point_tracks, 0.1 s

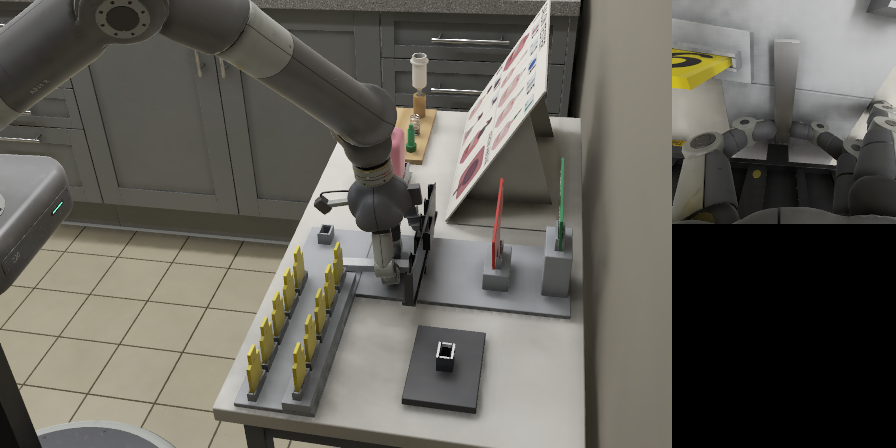R 96 70 1339, 21 81 55, 14 -58 80, 15, tips 0 -22 157, 30 114 166, 0 16 159, -30 112 168. Base. Camera 835, -6 -82 -57
0: (380.4, 205.4, 1.273)
1: (392.7, 272.3, 1.325)
2: (394.5, 259.2, 1.353)
3: (0.000, -0.022, 0.157)
4: (0.030, 0.114, 0.166)
5: (0.000, 0.016, 0.159)
6: (-0.030, 0.112, 0.168)
base: (0.000, 0.000, 0.000)

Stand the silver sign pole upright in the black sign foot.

0: (380.3, 205.2, 1.273)
1: (393.0, 269.5, 1.330)
2: (394.0, 261.9, 1.346)
3: (0.000, -0.015, 0.154)
4: (0.030, 0.107, 0.170)
5: (0.000, 0.005, 0.154)
6: (-0.030, 0.103, 0.173)
